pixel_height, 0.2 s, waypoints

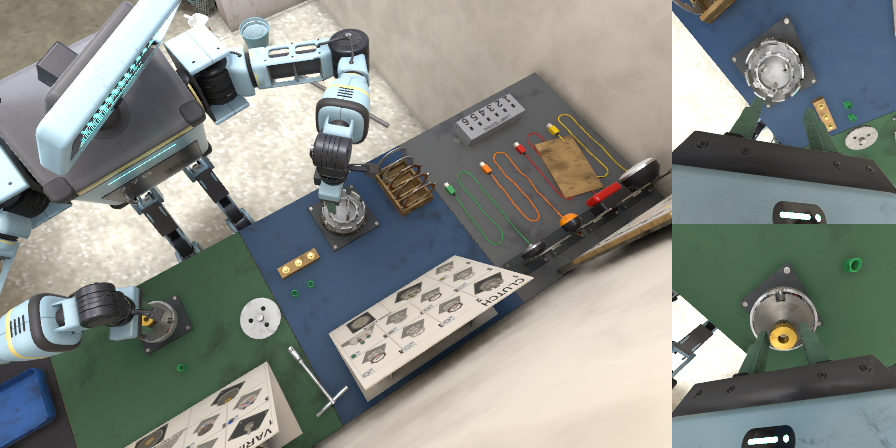R -478 957 131, -1 100 0, 16 0 -99, 43. L -11 871 423, 1 100 0, -21 0 -98, 58. Base. Camera 1053, -1 93 37, 100 1 0

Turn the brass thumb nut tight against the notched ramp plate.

R146318096500500500460 L334196182 B500500500
